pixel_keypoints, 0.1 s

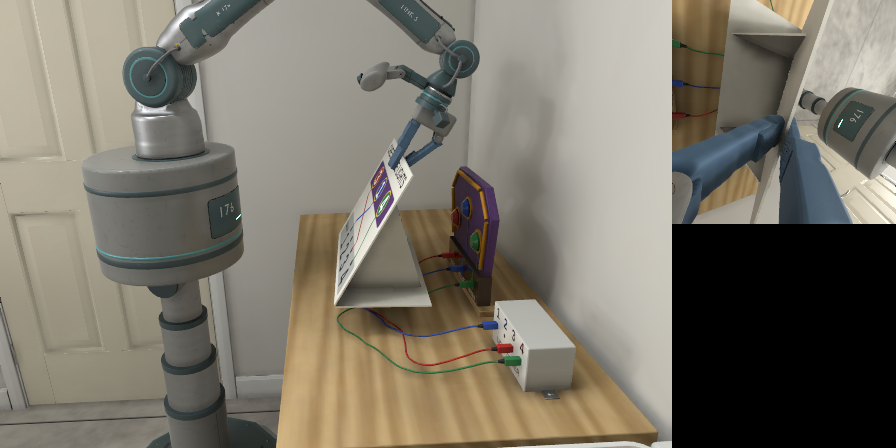R 132 -130 1129, -48 83 30, -88 -46 -13, 2. Base. Camera 562, -3 -95 -32

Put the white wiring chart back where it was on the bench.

R590364501563438499558433499 B500500500
